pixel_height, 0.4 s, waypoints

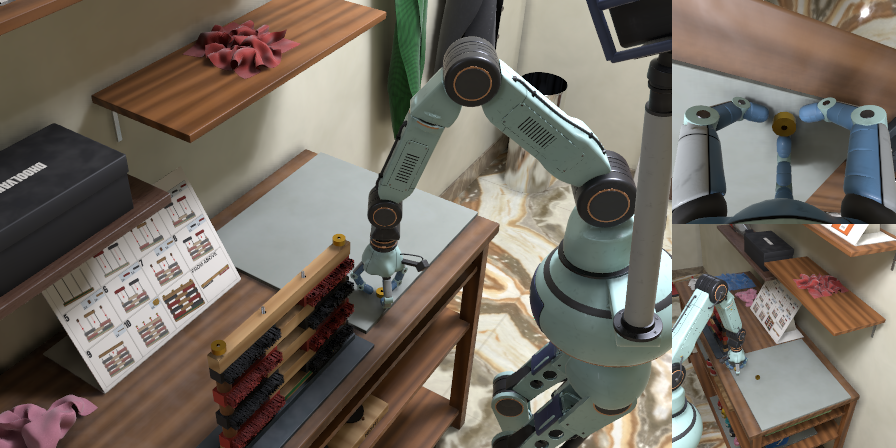R 93 1276 1379, -1 100 0, -77 -1 -64, 38, tips 0 -27 133, 23 13 133, -23 13 133. Base. Camera 1289, 0 61 79, 100 1 0

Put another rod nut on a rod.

R380294013500500500488t500506500i495497500m506496500 B500500500
